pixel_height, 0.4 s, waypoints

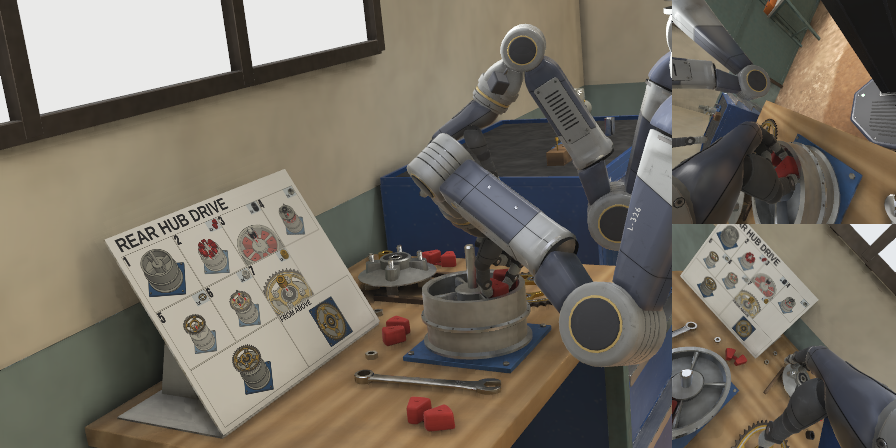R 159 327 1463, 0 100 0, -96 0 30, 96, tips 15 -12 123, 21 106 124, 4 106 125, -13 107 122, -28 104 102. L 178 436 1283, -15 96 25, -83 2 -55, 11, tips 16 -28 124, 16 -65 125, 7 -45 63, -10 -43 56, -22 -42 51. Base. Camera 544, -3 24 97, 99 12 0

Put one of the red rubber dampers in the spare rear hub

R459186217 L496284107500500500501t500502500i500498500m500500501r500500500l500500500 B500500500
